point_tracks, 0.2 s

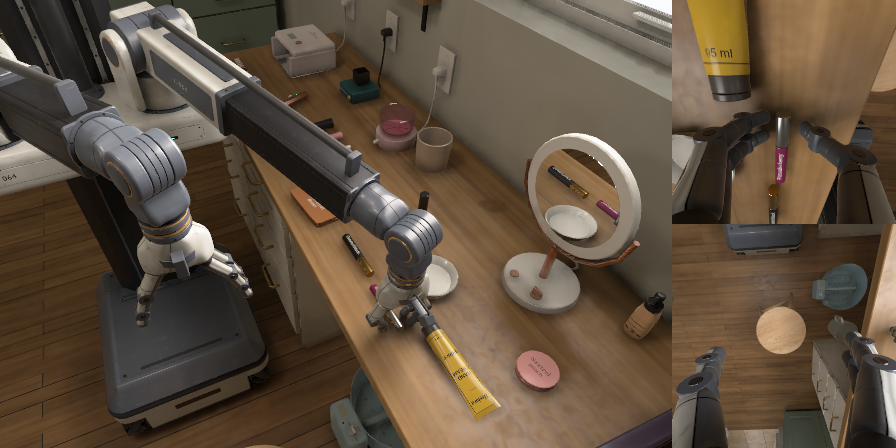R -206 112 687, 1 72 69, 91 -29 29, 126, tips 0 -75 146, 12 74 147, -12 74 147. L 111 179 870, -1 65 76, -91 30 -27, 31, tips 0 25 145, 12 -23 146, -12 -23 147. Camera 1510, -2 -72 -69
0: (173.3, 242.6, 0.604)
1: (142.5, 317.1, 0.666)
2: (242.4, 283.1, 0.708)
3: (0.000, -0.075, 0.146)
4: (0.012, 0.074, 0.147)
5: (-0.012, 0.074, 0.147)
10: (402.6, 283.8, 0.779)
11: (382.9, 324.5, 0.864)
12: (407.1, 314.7, 0.877)
13: (0.000, 0.025, 0.145)
14: (0.012, -0.023, 0.146)
15: (-0.012, -0.023, 0.147)

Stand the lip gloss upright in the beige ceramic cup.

0: (173.4, 242.6, 0.604)
1: (142.6, 317.1, 0.666)
2: (242.5, 283.1, 0.708)
10: (402.5, 284.3, 0.780)
11: (384.9, 324.1, 0.865)
12: (404.8, 316.0, 0.877)
13: (0.000, 0.020, 0.145)
14: (0.012, -0.018, 0.146)
15: (-0.012, -0.018, 0.147)
